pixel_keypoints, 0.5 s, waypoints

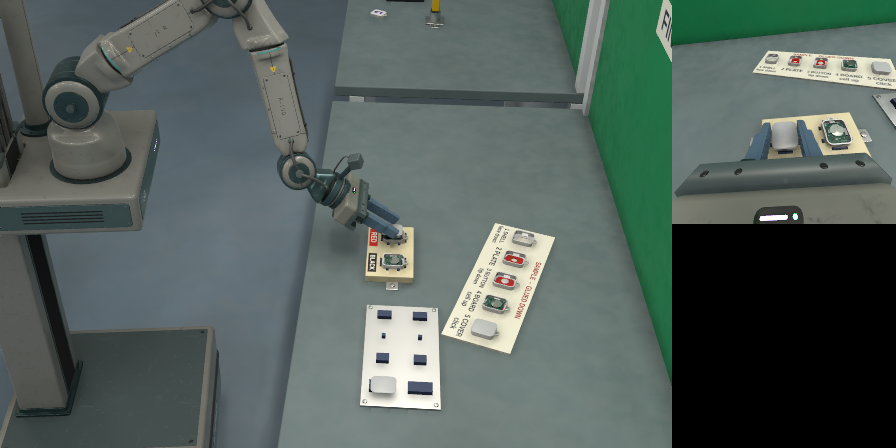R 111 2 1759, 83 48 28, -8 59 -80, 36. Camera 1101, 0 -80 -60

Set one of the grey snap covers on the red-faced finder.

R504461503555493501554515504
